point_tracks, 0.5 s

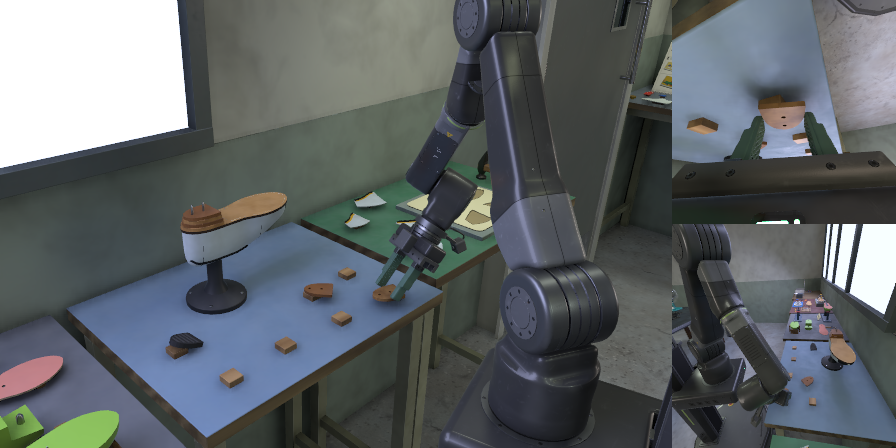R 107 125 1198, -55 83 9, 45 39 -81, 47. Base. Camera 647, 2 -91 -42
0: (423.0, 236.2, 1.187)
1: (380.3, 278.5, 1.225)
2: (397.8, 294.5, 1.172)
base: (0.000, 0.000, 0.000)

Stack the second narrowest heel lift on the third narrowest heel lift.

0: (399.0, 203.9, 1.160)
1: (356.6, 249.6, 1.193)
2: (374.5, 263.6, 1.143)
